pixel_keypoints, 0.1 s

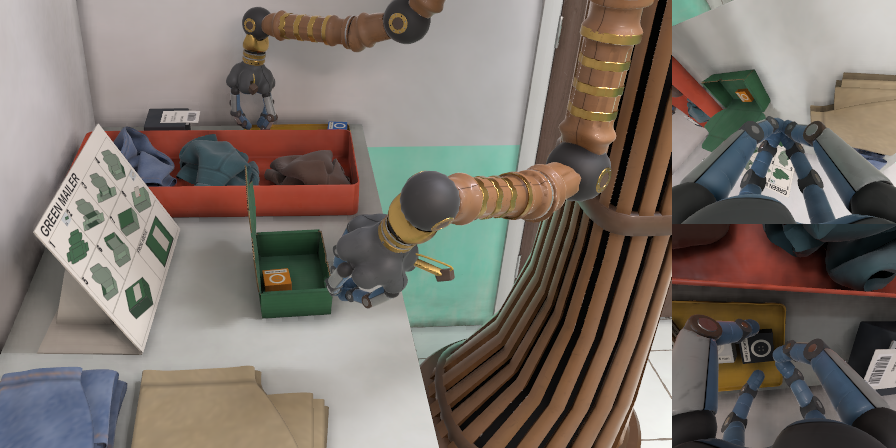R -246 -267 2149, -17 87 46, -78 -40 48, 44, tips 0 -60 179, 0 -8 168, -7 3 170, -60 0 179. L 12 106 1296, -41 49 77, 50 83 -26, 0, tips 0 7 179, 11 -1 181, 3 -12 181, -7 -4 179. Base. Camera 976, 2 -85 -53

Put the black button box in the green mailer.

R414298504416364505403355502t500499499i490508493m508488491r500501500 L539545500t500473481i458501467m497541468r537504472 B500500500
